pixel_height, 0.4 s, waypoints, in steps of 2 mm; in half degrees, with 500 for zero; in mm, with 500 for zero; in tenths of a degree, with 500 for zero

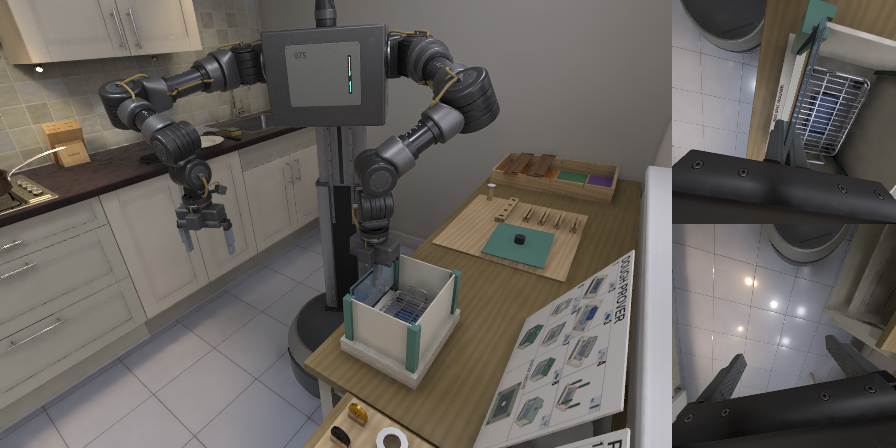R -360 476 800, 0 100 0, 98 0 -18, 110. L 65 539 705, 0 100 0, 79 -1 -61, 3. Base. Camera 1413, -3 47 88, 100 6 0

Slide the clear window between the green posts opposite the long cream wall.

R209247468 L374288426500500500497 B500500500
